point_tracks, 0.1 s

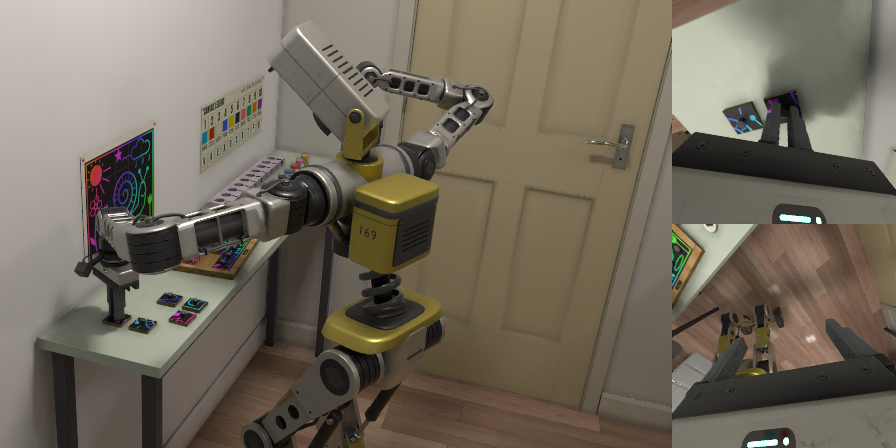R 63 -185 2094, -9 92 39, 65 -25 72, 110. L -469 187 1702, -8 92 39, -69 -34 64, 11. Base. Camera 904, 9 -92 -39
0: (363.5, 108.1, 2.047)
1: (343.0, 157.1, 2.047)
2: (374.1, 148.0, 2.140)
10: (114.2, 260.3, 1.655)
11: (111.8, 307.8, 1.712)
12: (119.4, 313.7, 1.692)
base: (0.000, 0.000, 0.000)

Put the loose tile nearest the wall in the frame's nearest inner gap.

10: (114.0, 253.6, 1.649)
11: (113.0, 302.5, 1.703)
12: (117.9, 306.4, 1.690)
